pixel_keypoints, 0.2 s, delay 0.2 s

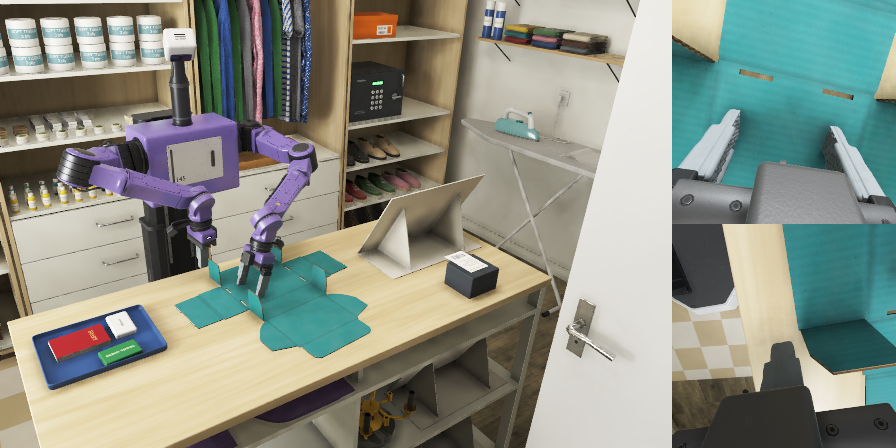R -413 121 1730, -4 90 43, 66 35 -67, 0. L -255 190 1662, -25 94 22, -69 -34 64, 84. Base. Camera 923, 4 -90 -44

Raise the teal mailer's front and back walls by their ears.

R369504493369552495374558492 L423542502404585504426610501 B500500500
